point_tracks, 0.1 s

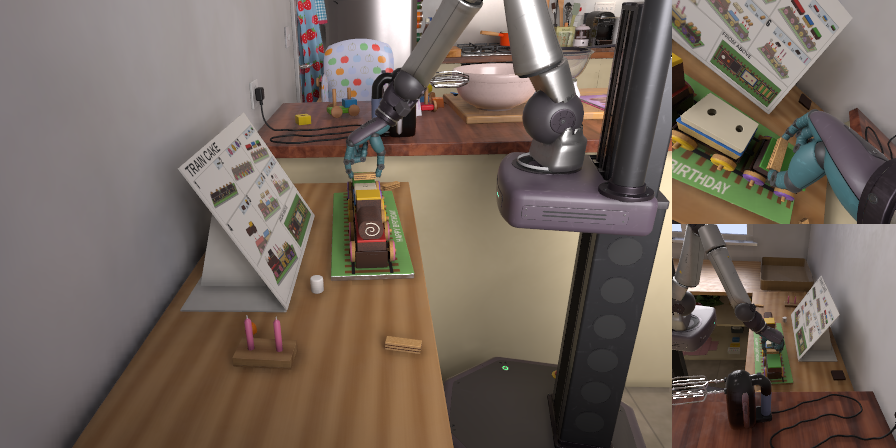R 68 -126 1253, 4 92 40, -100 3 2, 34, tips 15 12 124, 15 77 126, 6 44 69, -10 41 61, -21 40 55. Base. Camera 494, -4 -91 -40
0: (361.5, 123.1, 1.205)
1: (373.3, 171.2, 1.252)
2: (351.6, 172.0, 1.253)
3: (0.015, 0.012, 0.124)
4: (0.015, 0.077, 0.126)
5: (0.006, 0.044, 0.069)
6: (-0.010, 0.041, 0.061)
7: (-0.021, 0.040, 0.055)
base: (0.000, 0.000, 0.000)

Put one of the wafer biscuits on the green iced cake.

0: (361.5, 124.4, 1.205)
1: (370.2, 172.5, 1.253)
2: (354.4, 173.0, 1.253)
3: (0.015, 0.017, 0.124)
4: (0.015, 0.072, 0.125)
